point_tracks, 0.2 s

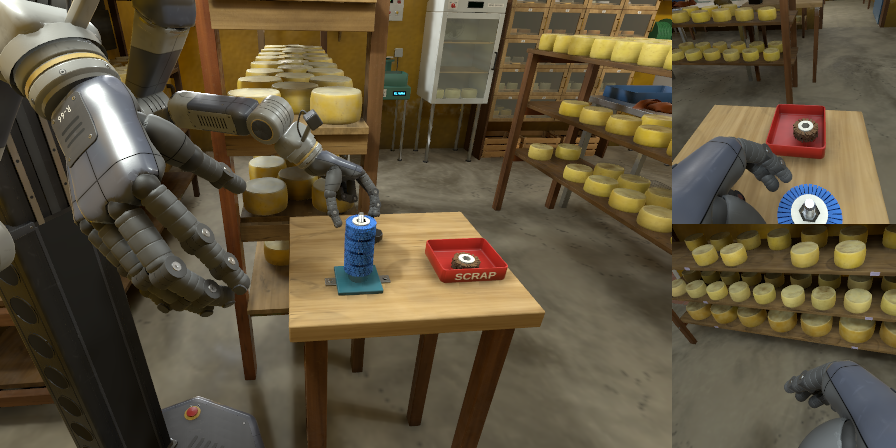R -84 2 309, 61 51 60, 15 67 -73, 96, tips 15 -12 123, 21 106 124, 4 106 125, -13 107 122, -28 104 102. L 39 -17 742, 26 97 2, -84 24 -48, 67, tips 16 -4 124, 24 -86 125, 7 -87 125, -10 -42 59, -22 -41 53. Base. Camera 485, 2 -88 -48
0: (78.7, 126.7, 0.237)
1: (233.2, 182.7, 0.351)
2: (227.1, 282.5, 0.267)
3: (0.015, -0.012, 0.123)
4: (0.021, 0.106, 0.124)
5: (0.004, 0.106, 0.125)
6: (-0.013, 0.107, 0.122)
7: (-0.028, 0.104, 0.102)
10: (339.1, 153.8, 0.739)
11: (336.2, 219.7, 0.721)
12: (373.4, 209.4, 0.762)
13: (0.016, -0.004, 0.124)
14: (0.024, -0.086, 0.125)
15: (0.007, -0.087, 0.125)
16: (-0.010, -0.042, 0.059)
17: (-0.022, -0.041, 0.053)
base: (0.000, 0.000, 0.000)

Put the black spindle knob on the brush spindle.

0: (78.2, 126.4, 0.237)
1: (232.9, 182.5, 0.351)
2: (226.7, 282.0, 0.267)
10: (338.9, 149.2, 0.757)
11: (334.5, 213.5, 0.744)
12: (370.4, 204.4, 0.782)
13: (0.015, -0.007, 0.124)
15: (0.007, -0.086, 0.125)
16: (-0.010, -0.041, 0.063)
17: (-0.022, -0.040, 0.055)
